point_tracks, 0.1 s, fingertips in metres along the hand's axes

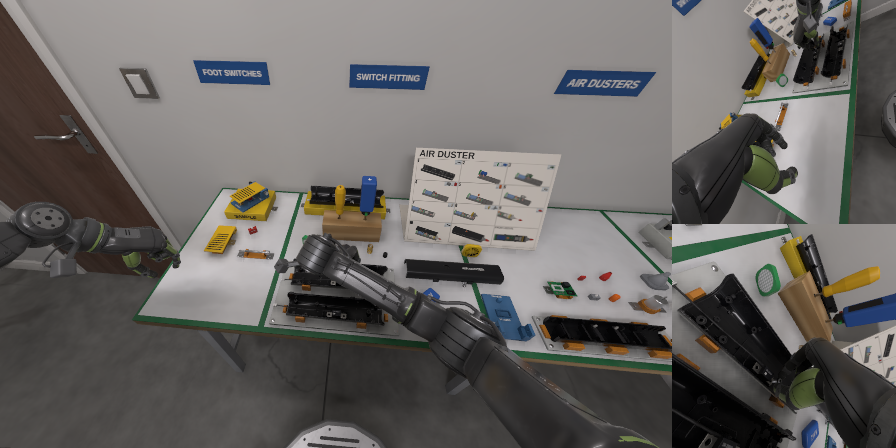R 29 147 684, 37 76 54, 8 -61 79, 0, tips 15 36 124, 16 57 125, 7 44 69, -10 41 61, -21 40 55. L -409 106 596, 0 71 70, -81 41 -42, 18, tips 15 -24 124, 15 -70 125, 6 -43 74, -10 -40 66, -22 -39 60. Base. Camera 637, 0 -71 -70
0: (329.0, 245.7, 0.619)
1: (345.5, 279.6, 0.677)
2: (345.9, 273.9, 0.692)
3 thumb: (0.015, 0.036, 0.124)
4 index: (0.016, 0.057, 0.125)
5 middle: (0.007, 0.044, 0.069)
6 ring: (-0.010, 0.041, 0.061)
7 little: (-0.021, 0.040, 0.055)
10: (134.9, 233.1, 0.512)
11: (154.1, 271.6, 0.588)
12: (171.6, 263.9, 0.604)
13 thumb: (0.015, -0.024, 0.124)
14 index: (0.015, -0.070, 0.125)
15 middle: (0.006, -0.043, 0.074)
16 ring: (-0.010, -0.040, 0.066)
17 little: (-0.022, -0.039, 0.060)
base: (0.000, 0.000, 0.000)

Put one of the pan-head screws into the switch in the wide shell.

0: (328.6, 245.6, 0.619)
1: (345.1, 279.5, 0.677)
2: (345.5, 273.8, 0.693)
3 thumb: (0.015, 0.039, 0.123)
4 index: (0.016, 0.055, 0.124)
10: (135.0, 233.1, 0.512)
11: (154.1, 271.6, 0.588)
12: (171.7, 263.8, 0.604)
13 thumb: (0.015, -0.023, 0.124)
